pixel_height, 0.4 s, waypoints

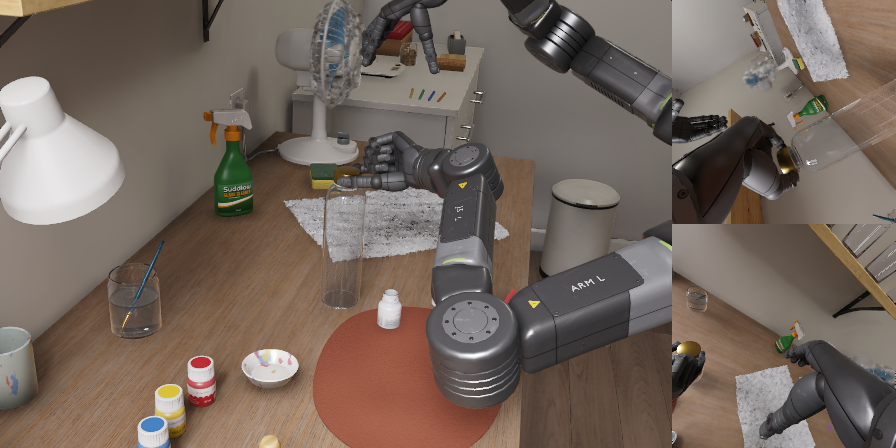R 117 265 1270, 0 100 0, -92 0 38, 96, tips 15 -12 123, 21 106 124, 4 106 125, -13 107 122, -28 104 102. L 37 410 1118, -96 21 19, -19 0 -98, 21, tips 16 -22 124, 16 -69 125, 7 -45 62, -10 -42 56, -22 -42 51. Camera 642, 2 40 91, 100 -4 0

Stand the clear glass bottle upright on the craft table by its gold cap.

R400062377 L348180222500500500484t503457482i506540481m500501501r499500501l501501501
